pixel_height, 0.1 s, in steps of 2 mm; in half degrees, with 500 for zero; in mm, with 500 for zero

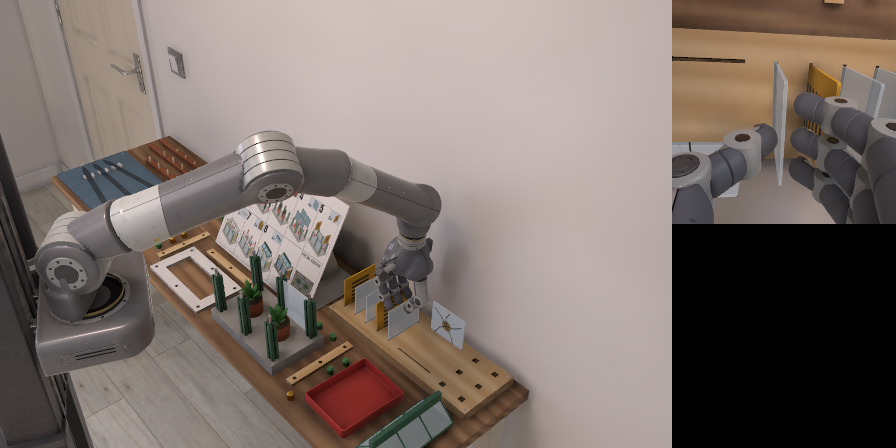R 131 1090 1268, -6 100 7, -63 -9 77, 10, tips 0 -18 176, 30 16 178, 0 16 178, -30 16 178. Camera 2026, -1 57 82, 100 2 0

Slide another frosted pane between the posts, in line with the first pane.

R403300468500501500490t500506500i500494500m500494500r500495500
